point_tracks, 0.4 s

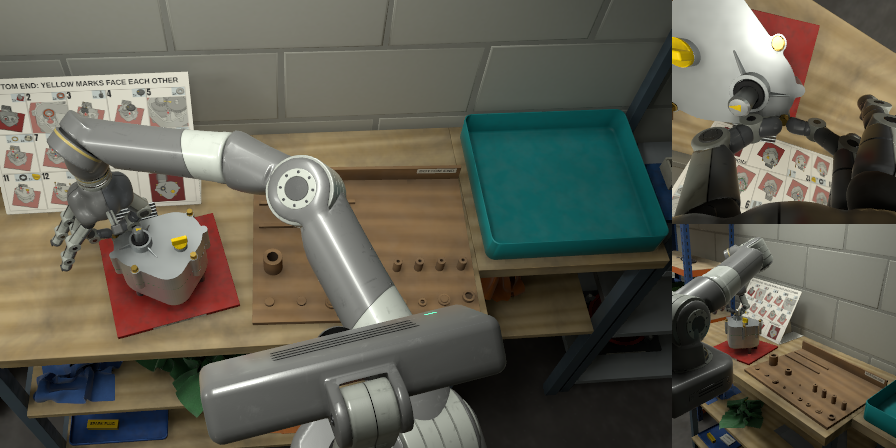R -426 17 1488, -4 55 84, -90 34 -27, 4, tips 0 -15 158, 30 102 172, 0 13 160, -30 104 173. Base. Camera 1441, 4 -54 -84
0: (100.4, 196.0, 1.387)
1: (119.6, 229.7, 1.491)
2: (107.3, 234.1, 1.485)
3: (0.000, -0.015, 0.158)
4: (0.030, 0.102, 0.172)
5: (0.000, 0.013, 0.160)
6: (-0.030, 0.104, 0.173)
base: (0.000, 0.000, 0.000)

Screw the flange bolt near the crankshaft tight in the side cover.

0: (101.4, 196.0, 1.388)
1: (118.6, 225.8, 1.497)
2: (110.3, 238.1, 1.481)
3: (0.000, -0.018, 0.158)
4: (0.030, 0.108, 0.169)
5: (0.000, 0.015, 0.160)
6: (-0.030, 0.109, 0.170)
